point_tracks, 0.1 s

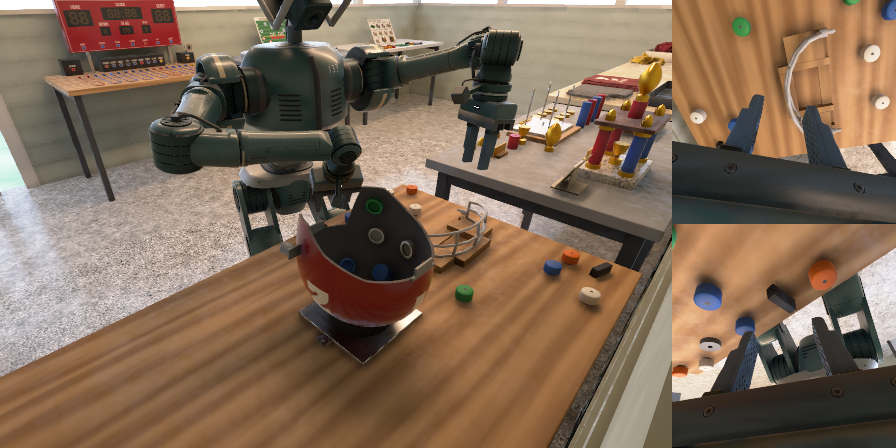R -12 -47 925, -13 52 84, -97 12 -22, 54. L 288 -132 786, -4 89 46, -33 -45 83, 40. Base. Camera 556, 0 -86 -51
0: (336.4, 172.6, 0.823)
1: (344.7, 202.2, 0.933)
2: (315.0, 205.5, 0.916)
10: (487.9, 98.6, 0.731)
11: (465.7, 154.6, 0.811)
12: (484.0, 163.5, 0.761)
base: (0.000, 0.000, 0.000)

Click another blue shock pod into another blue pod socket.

0: (349.7, 176.2, 0.871)
1: (356.2, 201.9, 0.983)
2: (328.2, 205.3, 0.967)
10: (499.0, 95.0, 0.765)
11: (476.5, 148.5, 0.847)
12: (496.5, 156.9, 0.799)
